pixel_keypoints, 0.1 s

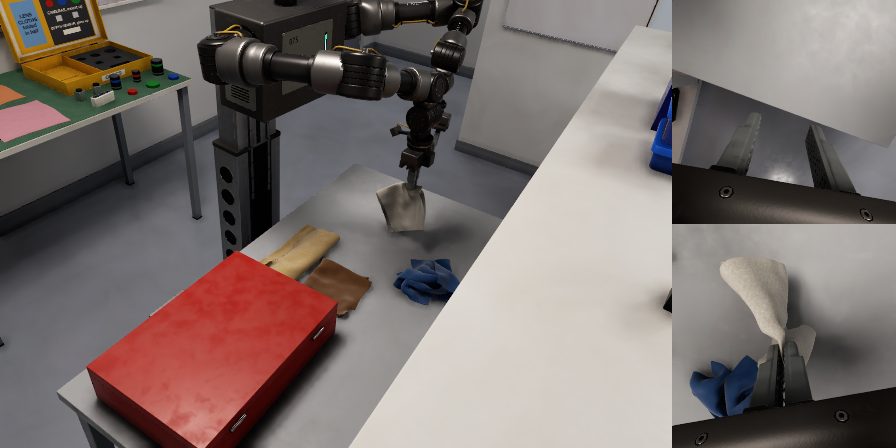R 213 -111 1448, -6 80 60, 56 -47 68, 4. L 283 -247 1654, -15 85 50, -91 -32 28, 45. Base. Camera 941, 7 -80 -60

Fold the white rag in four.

R581383500573441502575438498 L595330500 B500500500
